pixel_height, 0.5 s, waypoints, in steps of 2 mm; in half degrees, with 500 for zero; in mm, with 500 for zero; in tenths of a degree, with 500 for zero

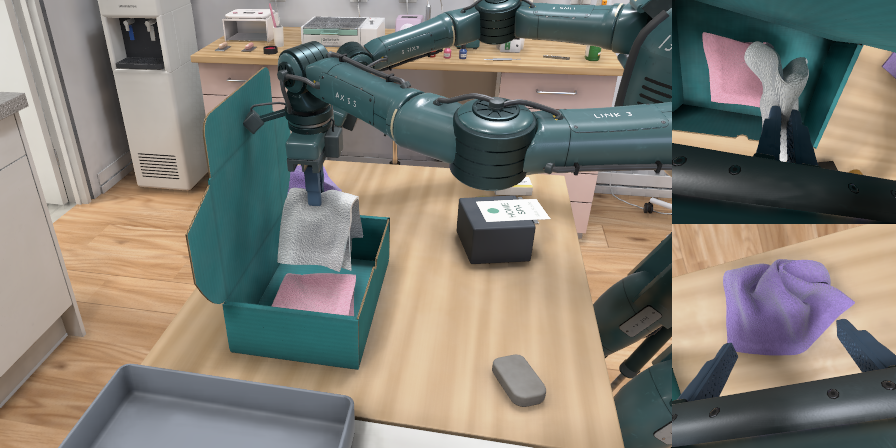R -45 506 1189, -34 94 8, 23 0 97, 110. L -45 434 851, 2 100 9, 21 -10 97, 8. Base. Camera 1411, -2 50 87, 100 3 0

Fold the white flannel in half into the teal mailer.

R321152452 L313222468509500498496 B500500500
